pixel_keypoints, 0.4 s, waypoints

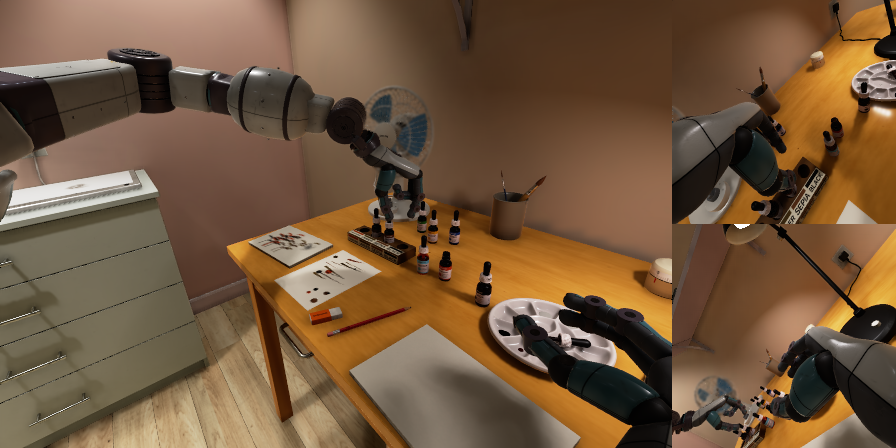R 253 112 359, -25 -37 90, 96 -18 20, 46, tips 21 25 153, 34 91 155, 9 91 155. L 157 -29 758, 8 93 36, -98 13 -14, 20, tips 21 -30 153, 23 -85 155, 9 -55 87. Base. Camera 410, -7 -91 -40

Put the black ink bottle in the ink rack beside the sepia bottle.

R846787499694654501738634498t500499500i500500500m500500499 L604429377613516305626510315t500499500i499499500m500500506 B500500500
